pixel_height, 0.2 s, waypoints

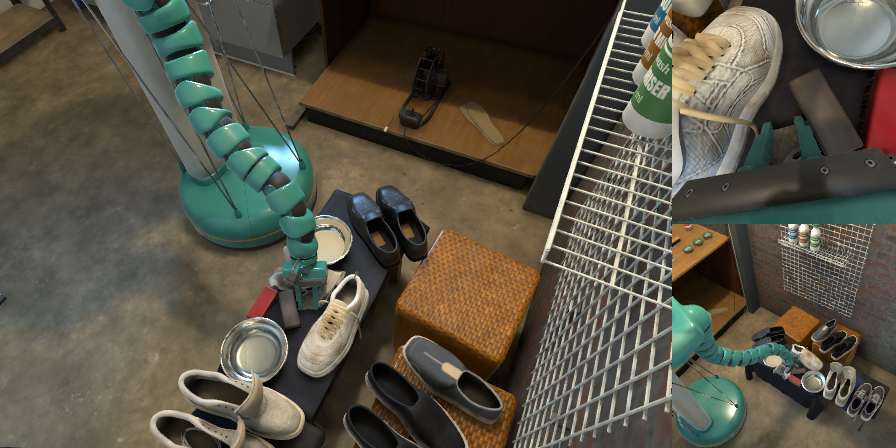R -149 1068 465, -1 85 -53, -100 -1 0, 30. Camera 1094, -6 83 56, 100 7 0

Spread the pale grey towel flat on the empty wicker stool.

R308304018499500500500
